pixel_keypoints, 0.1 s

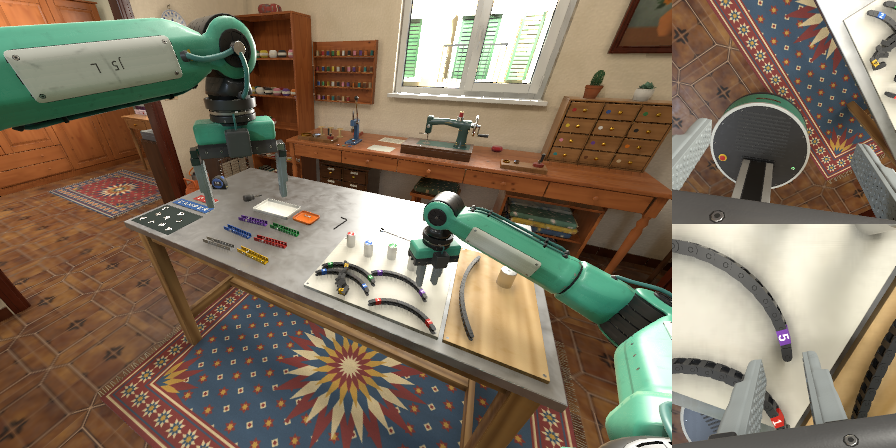R 239 148 700, 0 86 52, 99 -7 12, 30. L -152 -52 458, 0 85 52, 94 -18 30, 110. Camera 1387, 0 -85 -52

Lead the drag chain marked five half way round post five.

R598531505580586505598584505 L398344501449446501371463500
